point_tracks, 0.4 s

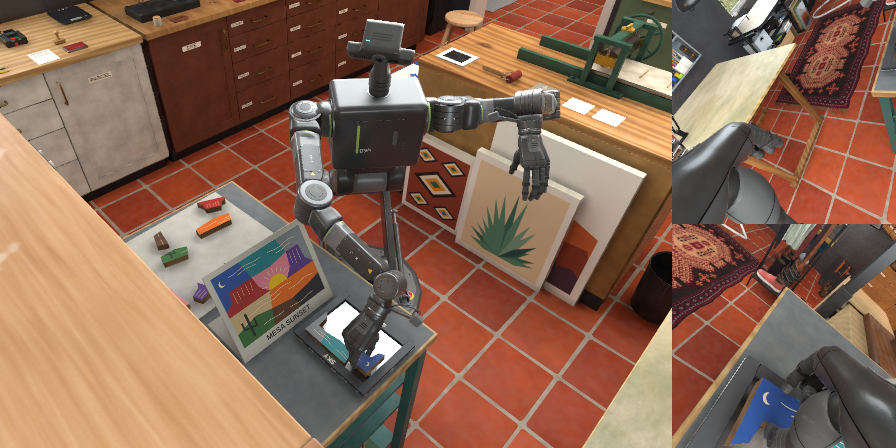R 68 349 1297, -1 73 68, -71 47 -52, 22, tips 15 21 124, 15 72 125, 7 45 63, -10 43 56, -22 41 51. L 519 -115 1413, -1 73 69, -11 -68 72, 96, tips 15 12 123, 21 -106 124, 4 -106 125, -13 -107 122, -28 -104 102. Base. Camera 1913, 1 -73 -68
0: (363.4, 330.4, 1.216)
1: (366.5, 352.5, 1.308)
2: (355.4, 362.4, 1.286)
3: (0.015, 0.021, 0.124)
4: (0.015, 0.072, 0.125)
5: (0.007, 0.045, 0.063)
6: (-0.010, 0.043, 0.056)
7: (-0.022, 0.041, 0.051)
10: (530.4, 147.1, 1.331)
11: (511.0, 169.9, 1.455)
12: (526.4, 195.5, 1.371)
13: (0.015, 0.012, 0.123)
14: (0.021, -0.106, 0.124)
15: (0.004, -0.106, 0.125)
16: (-0.013, -0.107, 0.122)
17: (-0.028, -0.104, 0.102)
base: (0.000, 0.000, 0.000)

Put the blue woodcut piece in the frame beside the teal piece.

0: (361.7, 336.2, 1.223)
1: (362.8, 359.4, 1.312)
2: (355.8, 365.9, 1.298)
3: (0.016, 0.036, 0.121)
4: (0.016, 0.057, 0.122)
5: (0.007, 0.044, 0.063)
7: (-0.021, 0.041, 0.052)
10: (530.3, 147.0, 1.331)
11: (510.9, 169.9, 1.455)
12: (526.3, 195.5, 1.371)
